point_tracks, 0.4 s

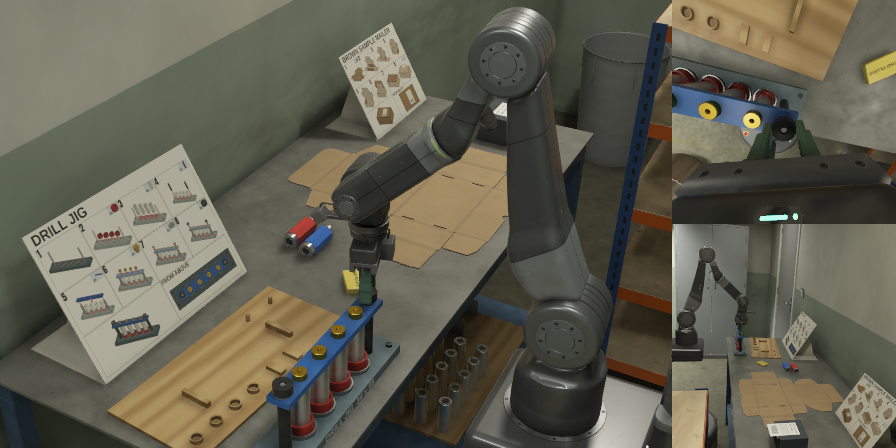R 56 117 1687, 0 85 53, 19 -52 83, 33. Base. Camera 1147, 0 -85 -53
0: (367.5, 232.0, 1.624)
1: (364.1, 297.9, 1.665)
2: (369.0, 280.8, 1.709)
base: (0.000, 0.000, 0.000)

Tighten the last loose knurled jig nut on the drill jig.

0: (367.7, 232.4, 1.623)
1: (363.7, 300.8, 1.658)
2: (369.8, 278.8, 1.715)
